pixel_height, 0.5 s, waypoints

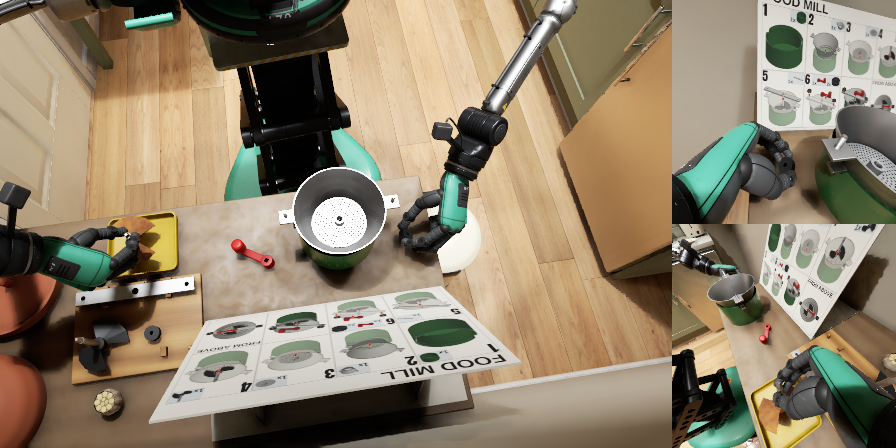R -342 696 242, 19 74 64, 77 30 -57, 4, tips 16 36 124, 23 55 125, 6 54 125, -10 42 58, -22 41 53. L 131 768 277, -67 72 -20, -27 1 96, 16, tips 16 -32 124, 24 -63 125, 6 -64 124, -10 -43 56, -22 -42 51. Base. Camera 800, 0 93 36, 100 0 0

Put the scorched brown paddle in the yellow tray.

R127239097500500501496t500506498i500497499m500497499r500500500l500500500 L407232032500500500485t501483494i499505499m500511496r500500500l500500500 B500500500
